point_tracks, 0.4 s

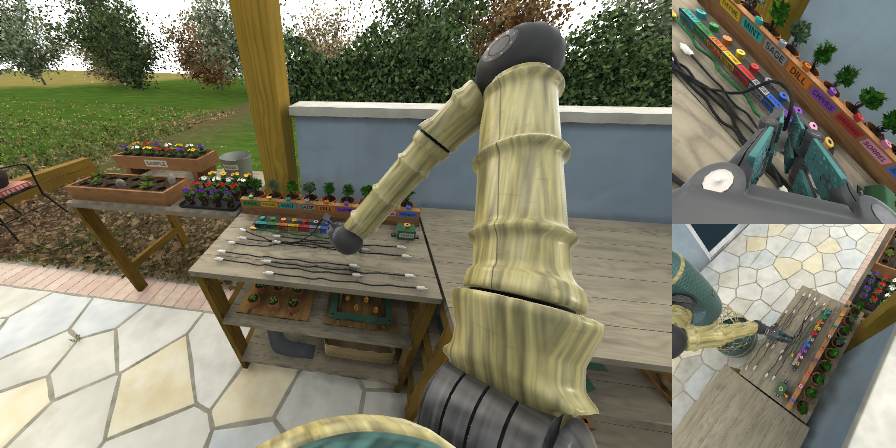R -3 23 863, -16 -10 98, 91 -40 11, 12. Base. Head -36 35. Camera 615, 0 -82 -57
0: (339.9, 233.3, 0.745)
1: (330.5, 230.5, 0.861)
2: (338.1, 227.2, 0.865)
base: (0.000, 0.000, 0.000)
head: (-0.626, 0.610)

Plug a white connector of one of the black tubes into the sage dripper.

0: (356.3, 231.8, 0.725)
1: (344.8, 237.1, 0.839)
2: (349.1, 234.1, 0.844)
base: (0.000, 0.000, -0.001)
